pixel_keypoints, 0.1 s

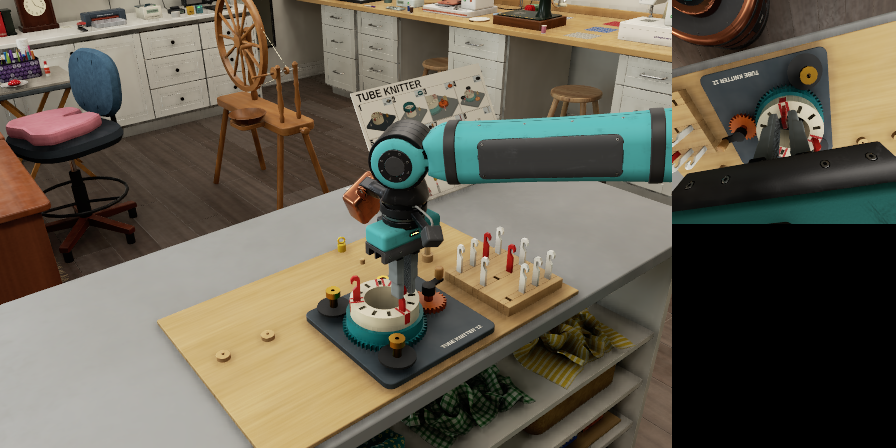R 106 100 979, 5 89 46, -81 30 -50, 13. Camera 674, -5 -88 -46

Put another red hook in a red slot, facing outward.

R566474490
